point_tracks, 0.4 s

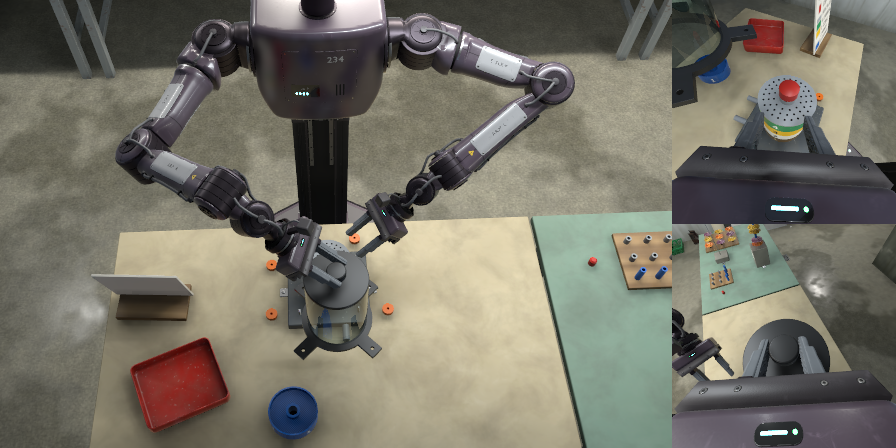R 1 94 1373, 75 50 44, -24 82 -52, 39. L 50 43 1673, -71 59 39, -37 -78 50, 54. Base. Camera 1643, 0 -54 -84
0: (288.3, 241.2, 1.320)
1: (339.3, 258.4, 1.388)
2: (332.2, 284.1, 1.358)
10: (393.1, 211.1, 1.626)
11: (349.9, 229.0, 1.691)
12: (361.8, 253.5, 1.654)
base: (0.000, 0.000, 0.000)

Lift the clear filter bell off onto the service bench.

0: (306.8, 283.4, 1.346)
1: (355.5, 301.0, 1.411)
2: (349.6, 322.8, 1.385)
10: (369.3, 217.2, 1.614)
11: (326.7, 234.2, 1.680)
12: (337.7, 259.2, 1.643)
